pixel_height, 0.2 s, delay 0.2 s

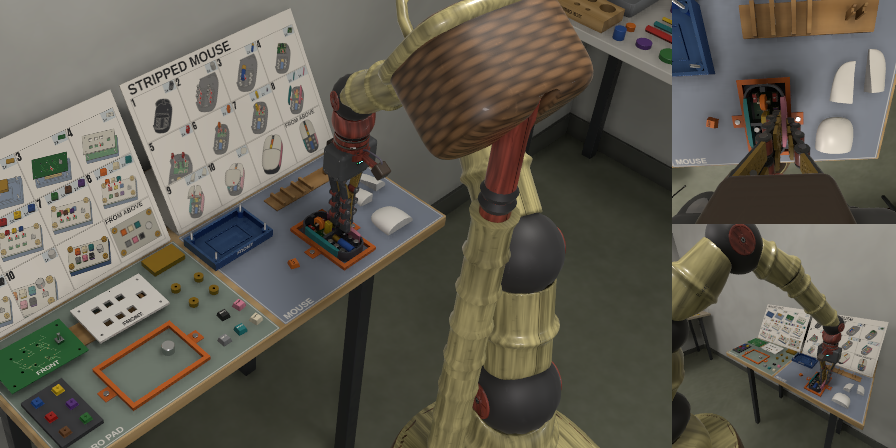R 91 1287 1448, 0 100 0, 71 1 70, 7. Base. Camera 1327, 4 67 74, 100 -6 0

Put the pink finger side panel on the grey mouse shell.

R344216042500500498493 B500500500
